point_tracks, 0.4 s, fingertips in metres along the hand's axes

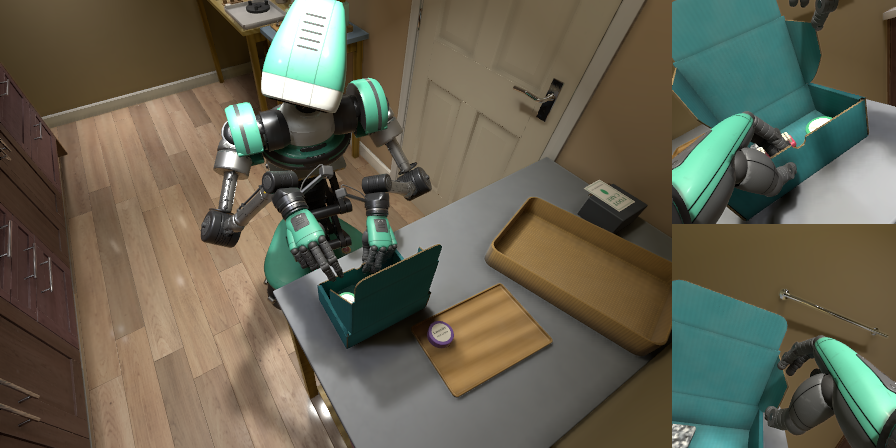R -6 92 764, 46 83 33, 15 29 -94, 50, tips 15 14 124, 24 80 126, 6 80 125, -10 40 66, -22 39 60. L 83 114 951, -20 87 44, -26 -48 84, 0, tips 17 -39 123, 23 -54 125, 6 -50 123, -11 -44 56, -22 -42 51. Base. Camera 1693, -2 -65 -76
0: (304.6, 219.2, 0.724)
1: (329.8, 259.6, 0.797)
2: (334.4, 273.2, 0.730)
3 thumb: (0.015, 0.014, 0.124)
4 index: (0.024, 0.080, 0.126)
5 middle: (0.006, 0.080, 0.125)
6 ring: (-0.010, 0.040, 0.066)
7 little: (-0.022, 0.039, 0.060)
10: (377.6, 226.7, 0.898)
11: (365.0, 263.9, 0.959)
12: (367.4, 268.4, 0.943)
13 thumb: (0.017, -0.039, 0.123)
14 index: (0.023, -0.054, 0.125)
15 middle: (0.006, -0.050, 0.123)
16 ring: (-0.011, -0.044, 0.056)
17 little: (-0.022, -0.042, 0.051)
base: (0.000, 0.000, 0.000)

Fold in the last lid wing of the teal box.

0: (272.3, 240.9, 0.684)
1: (301.0, 271.8, 0.776)
2: (311.9, 288.4, 0.716)
7 little: (-0.021, 0.039, 0.059)
10: (377.4, 226.7, 0.898)
11: (364.8, 263.9, 0.960)
12: (367.3, 268.3, 0.943)
13 thumb: (0.017, -0.057, 0.116)
14 index: (0.021, -0.045, 0.121)
15 middle: (0.005, -0.043, 0.119)
16 ring: (-0.011, -0.044, 0.055)
